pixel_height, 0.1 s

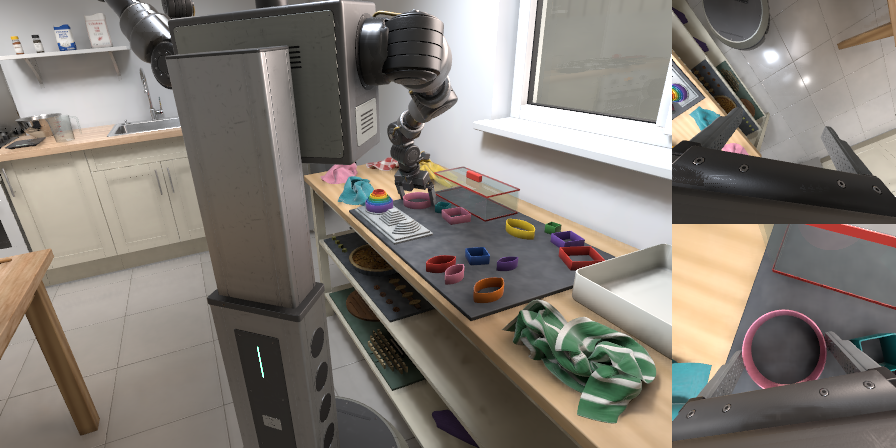R 249 557 1428, 25 91 33, 79 0 -61, 110. L -456 90 1395, 0 100 0, -92 0 39, 110. Base. Camera 589, -3 40 91, 100 8 0

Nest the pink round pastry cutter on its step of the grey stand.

R417198032500500500489 L191078499 B500500500
